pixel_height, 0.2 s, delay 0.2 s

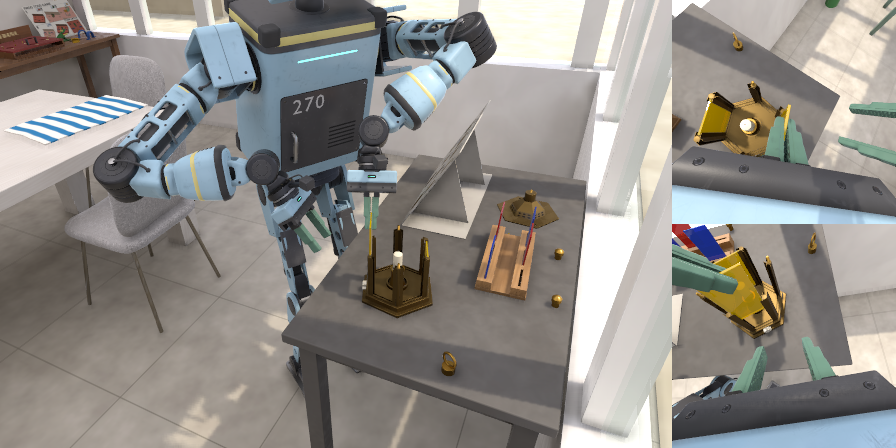R -63 632 898, 55 81 -20, -35 1 -94, 50. L 54 606 915, -7 83 -55, -99 -1 11, 3. Base. Camera 806, -2 55 84, 100 4 0

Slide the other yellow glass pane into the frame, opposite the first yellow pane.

R319238174500500500500 L370244142500500500497 B500500500
